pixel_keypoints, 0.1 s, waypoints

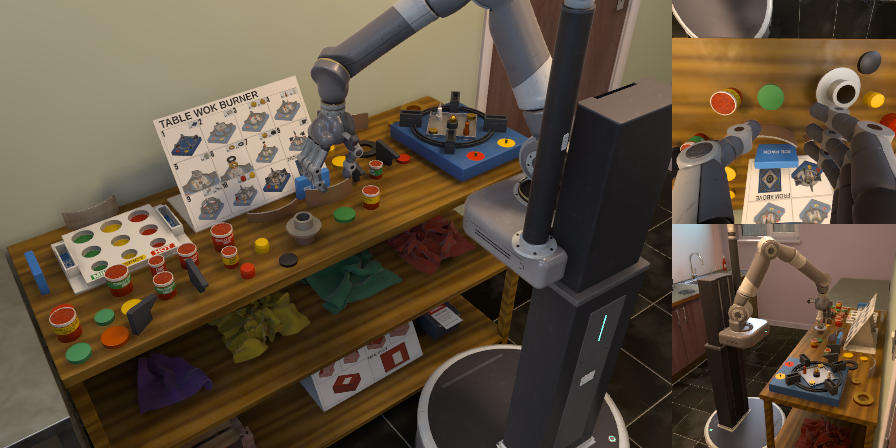R -10 -124 1625, -1 82 57, -86 28 -42, 62, tips 0 -44 176, 30 42 178, 0 41 178, -30 41 178. Base. Camera 1010, -4 -80 -60

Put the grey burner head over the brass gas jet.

R472391467488449470456462467t500500500i500500500m500500500r500500500 B501500500
